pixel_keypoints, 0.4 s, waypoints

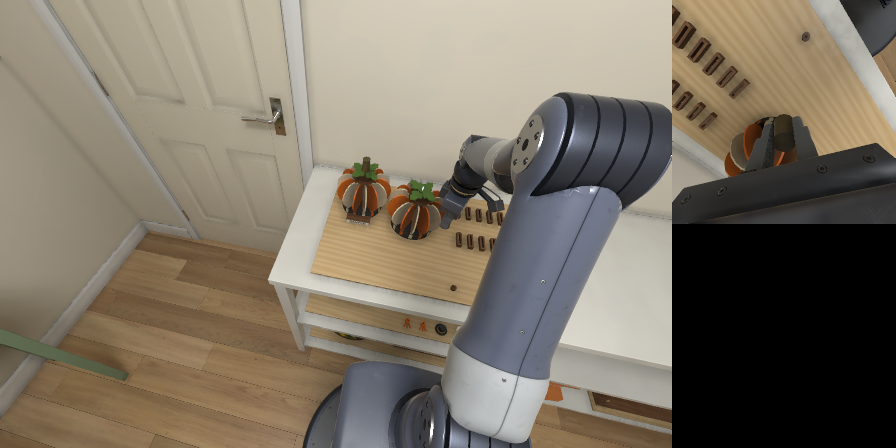R 301 -10 769, 0 61 79, -62 62 -48, 25. Base. Camera 1588, 0 -61 -79

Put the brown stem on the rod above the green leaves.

R622427494606470495609485494 B500500500
